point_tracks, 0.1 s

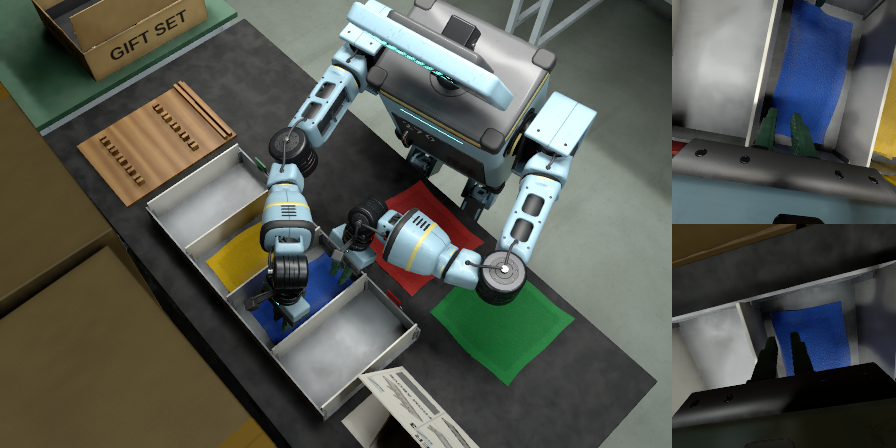R -124 224 1490, -14 60 79, -66 -65 38, 20. L 6 123 1540, -31 69 66, -66 -66 37, 20. Base. Camera 1479, 0 -50 -87
0: (285.5, 292.7, 1.395)
1: (286.7, 325.5, 1.482)
2: (276.0, 313.4, 1.497)
10: (353.9, 240.8, 1.461)
11: (331.8, 268.5, 1.548)
12: (342.9, 280.0, 1.533)
base: (0.000, 0.000, 0.000)

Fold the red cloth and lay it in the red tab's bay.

0: (285.1, 291.3, 1.390)
1: (286.3, 324.3, 1.477)
2: (275.6, 312.1, 1.492)
10: (353.7, 239.6, 1.457)
11: (331.6, 267.3, 1.544)
12: (342.7, 278.8, 1.529)
